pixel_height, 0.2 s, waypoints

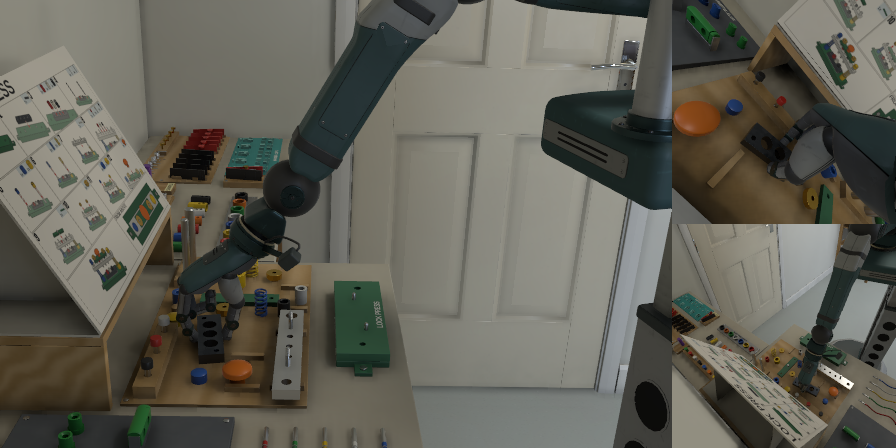R -161 542 938, 0 100 3, -99 0 -13, 16, tips 14 25 124, 15 68 125, 7 45 63. Base. Camera 558, 1 37 93, 100 -3 0

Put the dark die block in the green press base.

R209332017498503500485t503522493i503478493m500500500 B500500500
